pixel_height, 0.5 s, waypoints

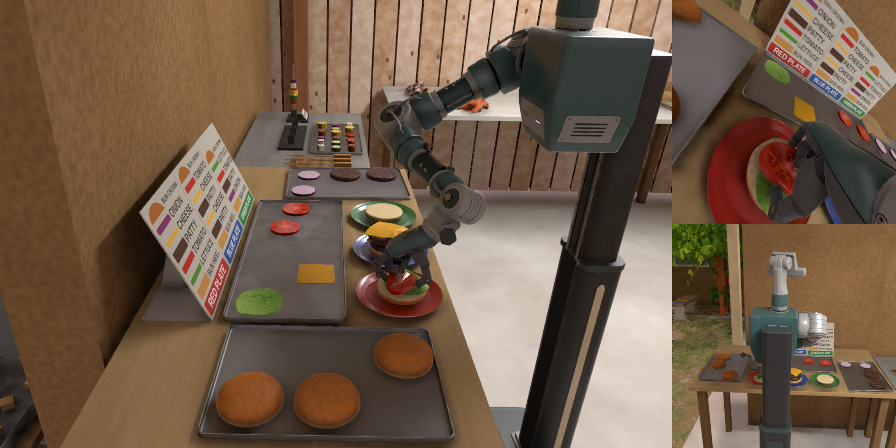R 152 606 968, 0 100 0, -97 0 25, 38, tips 14 10 112, 15 82 110, 6 44 72, -10 41 65, -21 40 58. Base. Camera 639, 1 43 90, 100 -2 0

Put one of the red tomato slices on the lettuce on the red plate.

R401270064500500500521t501486513i500515516m500500501r500499501l500500501 B500500500
